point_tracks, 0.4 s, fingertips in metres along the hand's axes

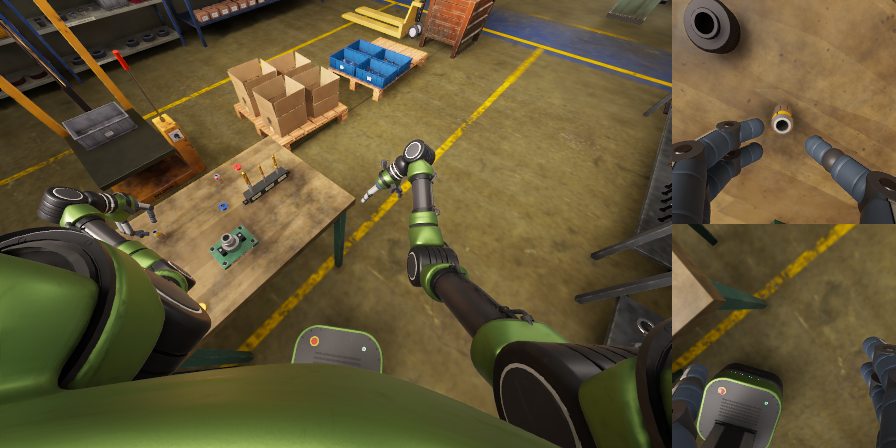R 180 -109 885, -3 39 92, 97 -22 13, 126, tips 0 -75 146, 12 74 147, -12 74 147. L -672 7 798, 0 50 86, 30 -82 48, 34, tips 0 27 145, 12 -25 147, -12 -25 147. Camera 779, 0 -51 -86
0: (388.2, 178.0, 0.775)
1: (363.0, 199.3, 0.876)
2: (397.8, 191.9, 0.895)
3 thumb: (0.000, -0.075, 0.146)
4 index: (0.012, 0.074, 0.147)
5 middle: (-0.012, 0.074, 0.147)
10: (118.2, 205.8, 0.694)
11: (151.8, 218.8, 0.811)
12: (141.0, 231.4, 0.785)
13 thumb: (0.000, 0.027, 0.145)
14 index: (0.012, -0.025, 0.147)
15 middle: (-0.012, -0.025, 0.147)

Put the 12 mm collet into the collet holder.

0: (388.2, 178.0, 0.775)
1: (362.9, 199.2, 0.876)
2: (397.8, 191.9, 0.895)
10: (127.3, 211.6, 0.724)
11: (158.2, 223.3, 0.841)
12: (148.0, 235.7, 0.815)
